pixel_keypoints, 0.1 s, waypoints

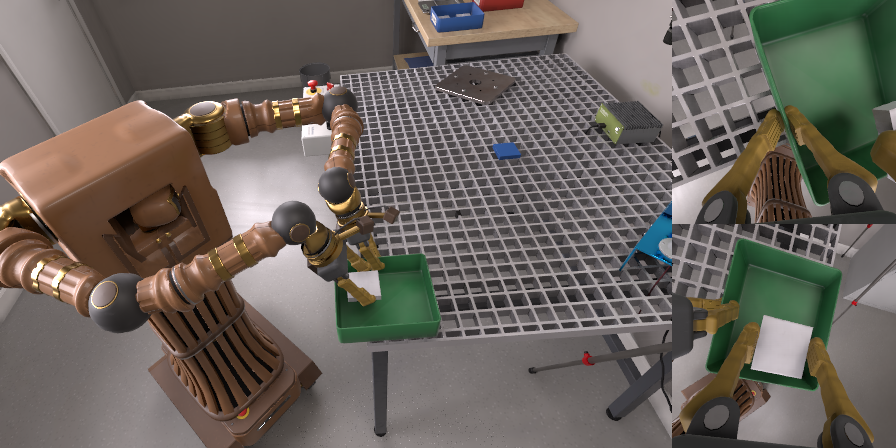R 54 113 767, 59 55 60, 4 72 -70, 59. L 91 86 878, 43 78 45, -8 53 -85, 2. Camera 732, -8 -70 -71

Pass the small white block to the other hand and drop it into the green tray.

R491545510525569505528613514 L519492499540559503539552496
